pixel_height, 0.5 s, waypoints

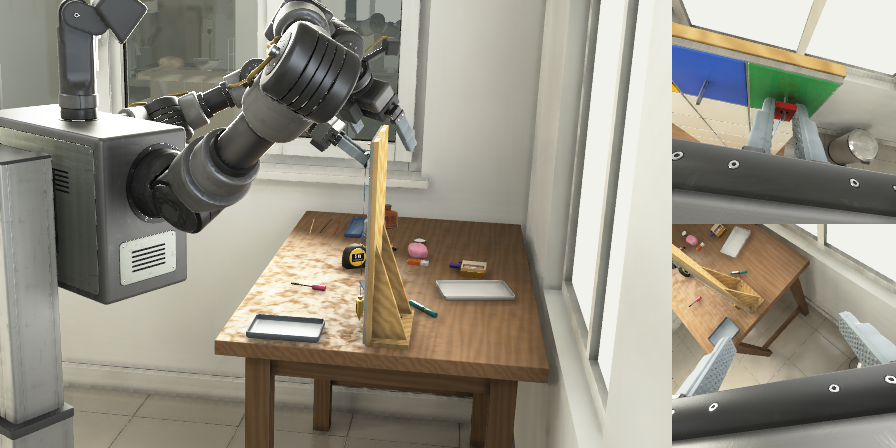R 86 258 1536, 41 73 54, 71 11 -69, 110. L 71 387 1981, 81 57 -12, -14 0 -99, 20. Camera 815, 1 26 96, 100 -3 0

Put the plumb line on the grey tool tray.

R381132557500501500500 L360155430500500500480
